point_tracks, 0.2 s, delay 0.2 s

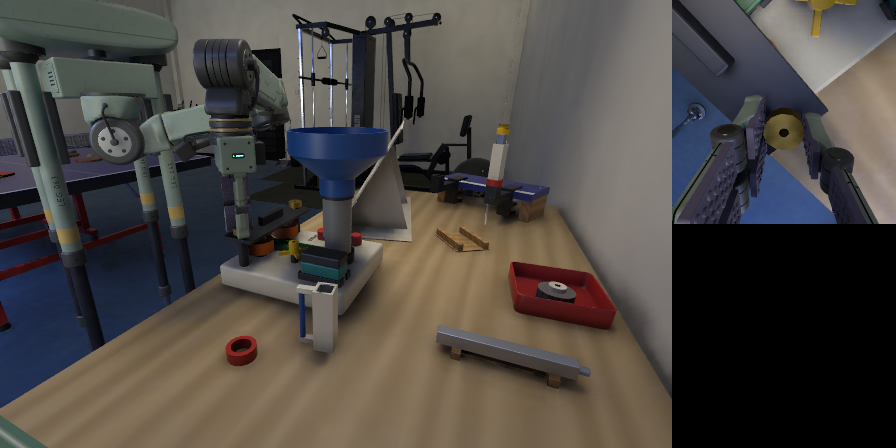R -162 0 569, 0 94 34, 42 31 -85, 25. Base. Camera 313, 0 -94 -34
0: (232.8, 151.5, 0.529)
1: (237.6, 219.0, 0.588)
2: (242.2, 227.2, 0.550)
base: (0.000, 0.000, 0.000)

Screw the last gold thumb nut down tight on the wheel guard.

0: (232.1, 152.1, 0.529)
1: (246.5, 220.3, 0.585)
2: (231.8, 226.8, 0.554)
